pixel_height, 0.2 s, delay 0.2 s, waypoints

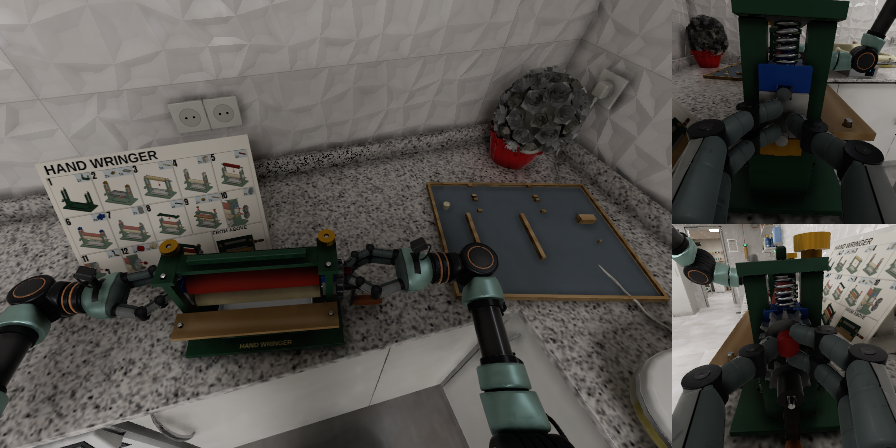R 31 507 320, -100 1 -6, -6 1 100, 6, tips 0 -12 144, 12 13 145, -12 10 145. L -312 528 294, 100 0 8, 8 0 -100, 3, tips 0 10 145, 12 -9 146, -12 -10 146. Base. Head 0 49. Camera 657, 0 75 66, 100 0 0

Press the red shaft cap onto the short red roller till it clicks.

R347273150500500500494t500523488i500480491m500483492 L175289128501500500497t500493497i500505498m500506498 B500500500 E499500
